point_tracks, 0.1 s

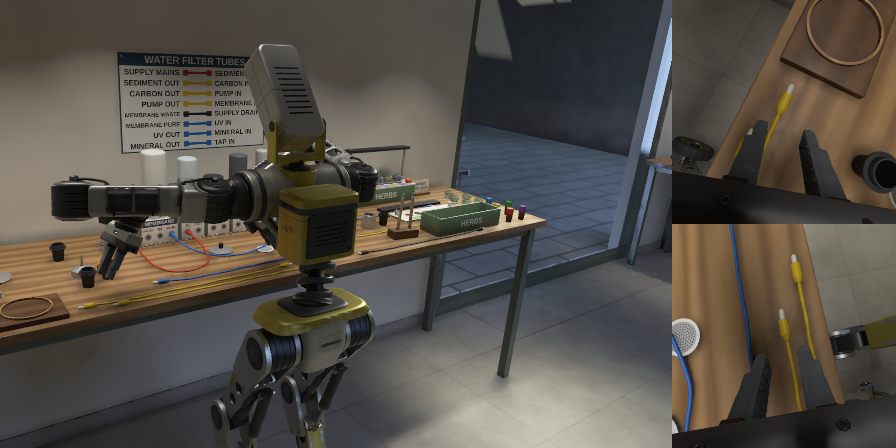R -197 58 1819, 34 75 56, 60 28 -75, 27. L -599 126 1536, -38 92 -9, -76 -25 60, 32. Base. Camera 727, 7 -95 -31
0: (254.8, 212.2, 1.751)
1: (267.2, 239.5, 1.836)
2: (275.1, 244.2, 1.801)
10: (124.3, 228.9, 1.547)
11: (100.1, 268.3, 1.551)
12: (110.4, 274.3, 1.520)
base: (0.000, 0.000, 0.000)

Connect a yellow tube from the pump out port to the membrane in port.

0: (257.2, 216.8, 1.759)
1: (269.2, 243.7, 1.845)
2: (277.1, 248.5, 1.810)
10: (121.2, 234.2, 1.544)
11: (96.8, 273.7, 1.549)
12: (107.1, 279.8, 1.517)
